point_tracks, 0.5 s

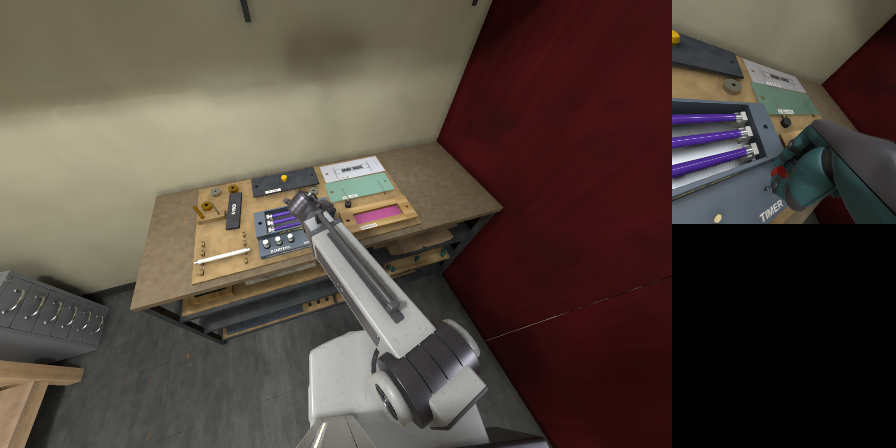R -57 -19 922, -1 60 80, 58 -64 49, 9, tips 15 35 122, 23 59 122, 6 60 123, -8 28 65, -17 31 57. Base. Camera 1658, 0 -60 -80
0: (319.7, 198.3, 0.826)
1: (318.9, 220.7, 0.915)
2: (323.2, 216.2, 0.929)
3: (0.015, 0.035, 0.122)
4: (0.023, 0.059, 0.122)
5: (0.006, 0.060, 0.123)
6: (-0.008, 0.028, 0.065)
7: (-0.017, 0.031, 0.057)
base: (0.000, 0.000, 0.000)

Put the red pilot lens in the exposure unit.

0: (303.7, 211.2, 0.830)
1: (305.3, 231.8, 0.920)
2: (308.0, 228.4, 0.930)
3: (0.015, 0.051, 0.115)
4: (0.022, 0.052, 0.120)
5: (0.006, 0.052, 0.119)
6: (-0.008, 0.029, 0.063)
7: (-0.016, 0.031, 0.059)
